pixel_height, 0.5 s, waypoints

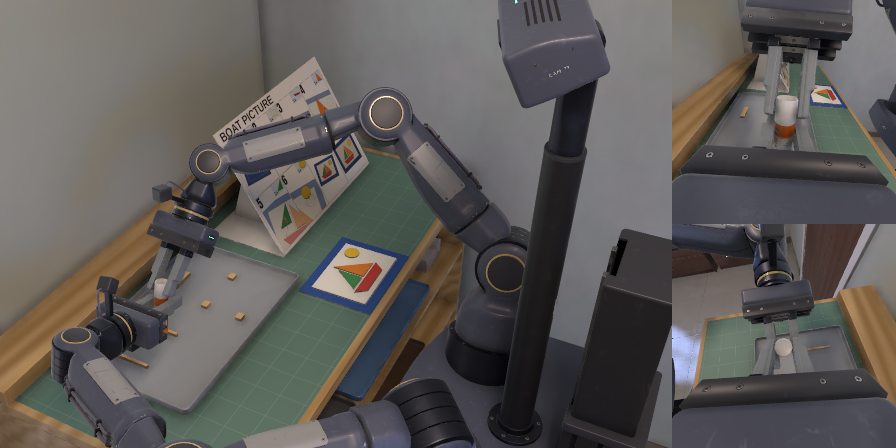R -308 869 999, -37 68 -63, -86 2 51, 24. L -304 905 1006, 43 27 86, 89 0 -45, 23. Base. Camera 1053, -1 60 80, 100 1 0

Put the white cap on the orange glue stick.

R161289177500500500491 L167297150500500500477 B500500500
